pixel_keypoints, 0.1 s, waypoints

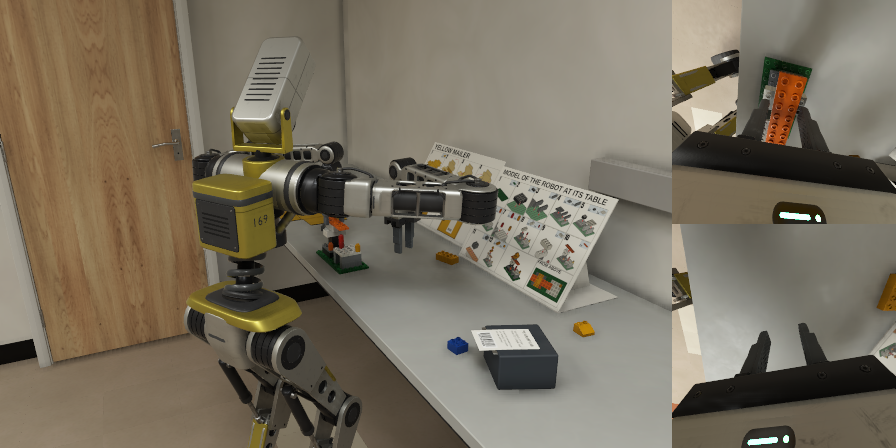R 183 59 1485, 4 95 31, 66 -26 71, 40. L -6 -14 1704, 4 95 32, 92 -16 35, 41. Base. Camera 644, -4 -95 -32

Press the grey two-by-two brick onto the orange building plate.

R566468500 L494424499505477499487482499 B500500500
